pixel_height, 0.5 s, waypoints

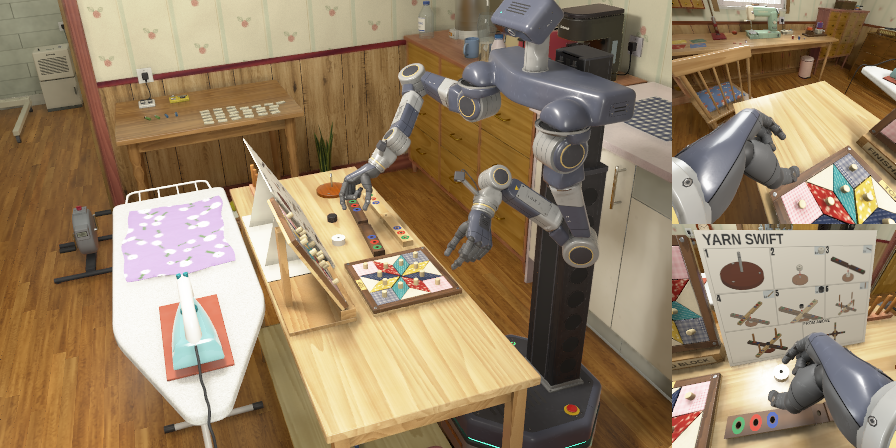R -4 888 1793, -13 82 -56, -97 0 22, 31, tips 15 15 124, 15 78 125, 6 43 74, -10 40 66, -22 39 59. L 235 872 1430, -63 78 -7, -11 -1 99, 30, tips 15 -15 124, 15 -78 125, 7 -43 74, -10 -40 65, -22 -39 58. Base. Camera 1010, -3 47 88, 100 7 0

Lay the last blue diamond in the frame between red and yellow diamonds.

R354205122500500500501t500500500m500500499r500500499l500500499 L456258146500500500501t500500500i500500500m500500500r500500501l501500501
